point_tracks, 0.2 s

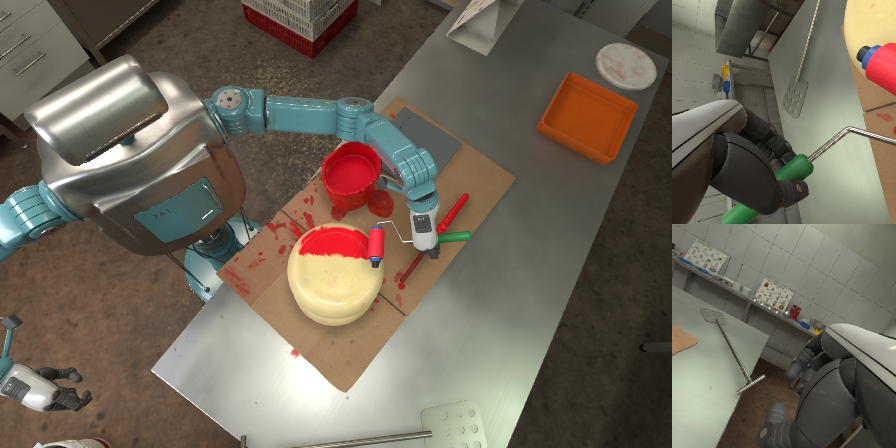R -513 335 763, 40 32 86, 73 46 -51, 17, tips 17 24 107, 17 70 108, 6 44 74. L 227 38 878, 46 21 86, 2 -97 23, 16, tips 16 -29 124, 21 -59 125, 4 -60 125. Base. Camera 1160, 4 -36 -93
0: (20.0, 389.6, 0.660)
1: (82.4, 379.9, 0.773)
2: (89.4, 392.2, 0.753)
3: (0.017, 0.024, 0.107)
4: (0.017, 0.070, 0.108)
5: (0.006, 0.044, 0.074)
10: (417.2, 229.0, 0.775)
11: (430.4, 231.8, 0.882)
12: (430.9, 246.6, 0.874)
13: (0.016, -0.029, 0.124)
14: (0.021, -0.059, 0.125)
15: (0.004, -0.060, 0.125)
base: (0.000, 0.000, 0.000)

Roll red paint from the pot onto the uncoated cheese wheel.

0: (19.9, 389.8, 0.660)
1: (82.3, 379.9, 0.773)
2: (89.3, 392.4, 0.753)
4: (0.017, 0.069, 0.108)
10: (421.7, 245.2, 0.759)
11: (434.8, 249.1, 0.865)
12: (435.2, 258.1, 0.860)
13: (0.019, -0.051, 0.117)
14: (0.020, -0.046, 0.120)
15: (0.004, -0.054, 0.123)
